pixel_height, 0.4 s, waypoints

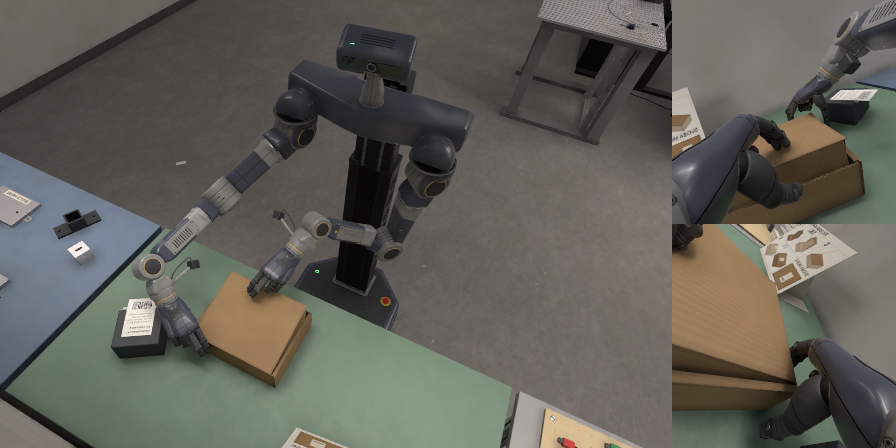R -310 1122 519, 11 99 -13, 63 -17 -76, 86, tips 15 -4 124, 25 98 125, 7 97 125, -10 40 66, -22 39 59. L -149 1056 654, -49 85 -18, 37 39 84, 51, tips 15 -14 125, 24 -79 126, 7 -83 126, -10 -40 67, -21 -39 59. Base. Camera 1174, 5 76 65, 100 -7 0

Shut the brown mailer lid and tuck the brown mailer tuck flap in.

R194338052500500500499t500499500i499500500m500500500r500500500l500500500 L259286102501500499497t500499500i500499500m500506500r500500499l499500499 B500500500
